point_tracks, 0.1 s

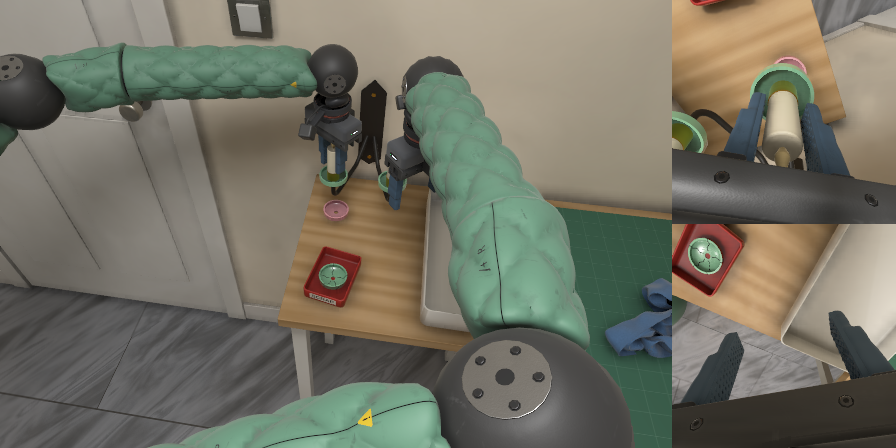R 137 -54 852, 0 66 75, 86 -38 34, 74. L -6 -126 1004, 0 66 75, -70 -53 47, 32. Camera 852, 0 -66 -75
0: (423.2, 136.8, 0.762)
1: (391.5, 201.7, 0.836)
2: (435.1, 182.0, 0.868)
10: (331.8, 112.6, 0.914)
11: (323.1, 155.2, 1.016)
12: (341.0, 167.3, 0.992)

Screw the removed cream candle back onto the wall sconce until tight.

10: (332.4, 112.9, 0.914)
11: (324.5, 158.4, 1.011)
12: (340.6, 164.7, 0.998)
